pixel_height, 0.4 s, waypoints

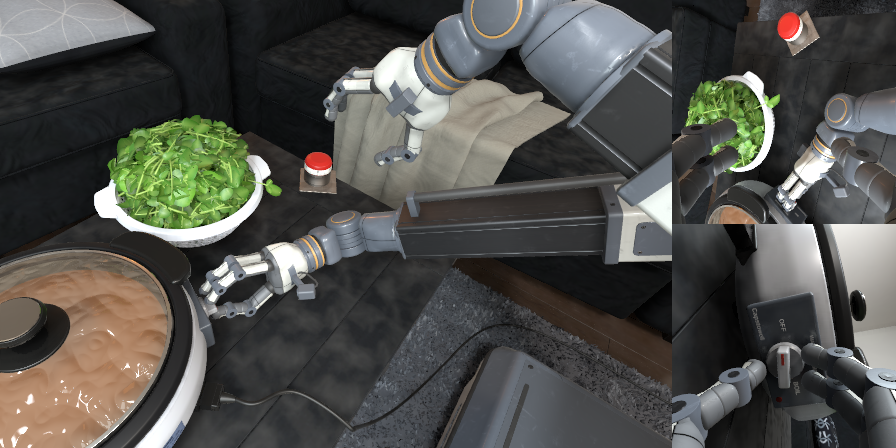R -120 517 333, -81 9 -58, -17 -98 8, 26, tips 0 -23 145, 12 21 147, -12 21 147. L 66 282 460, -38 82 44, 75 54 -37, 72, tips 0 45 145, 12 -44 146, -12 -43 146. Camera 585, 8 70 71, 99 -12 0

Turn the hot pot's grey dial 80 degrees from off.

R216300068500500500490t500505500i500495500m500495500 L360132303500500500501t500500500i500500500m500500500
